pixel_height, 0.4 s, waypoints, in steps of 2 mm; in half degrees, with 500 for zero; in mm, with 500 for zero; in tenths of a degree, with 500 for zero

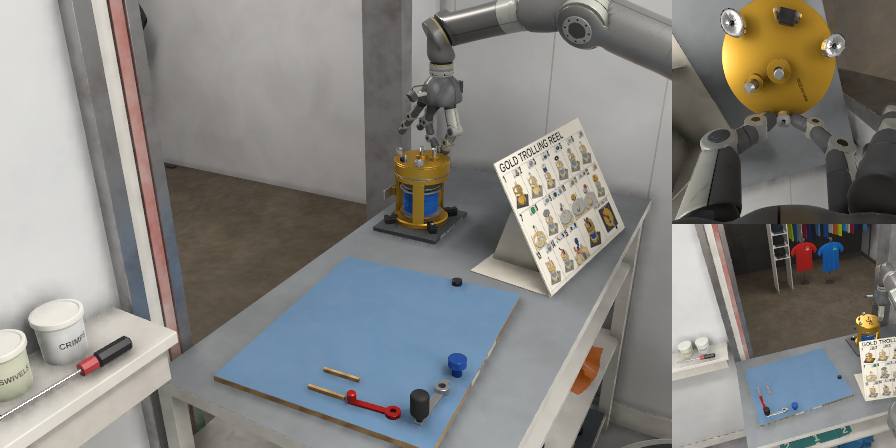R 244 515 1606, 0 100 0, -49 0 87, 18, tips 0 -22 176, 30 124 157, 0 19 178, -30 124 157. Base. Camera 1522, -2 41 91, 100 4 0

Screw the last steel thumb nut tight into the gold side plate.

R439142504500509500484t500507497i500488510m500486494r500487510
